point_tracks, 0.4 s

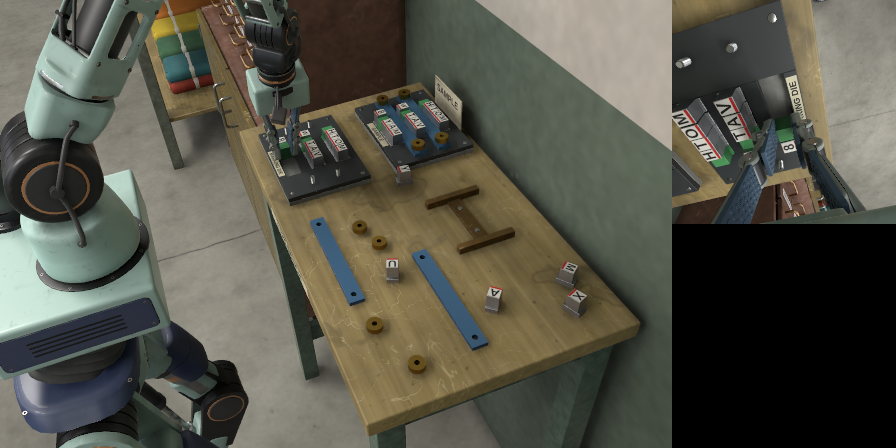R -98 -148 1228, 0 56 83, -94 28 -19, 20. Base. Camera 1622, -9 -73 -68
0: (278.7, 99.7, 1.128)
1: (293.4, 142.3, 1.231)
2: (273.4, 147.8, 1.224)
base: (0.000, 0.000, 0.000)

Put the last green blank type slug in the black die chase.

0: (278.5, 100.6, 1.131)
1: (292.0, 143.4, 1.234)
2: (274.5, 148.2, 1.227)
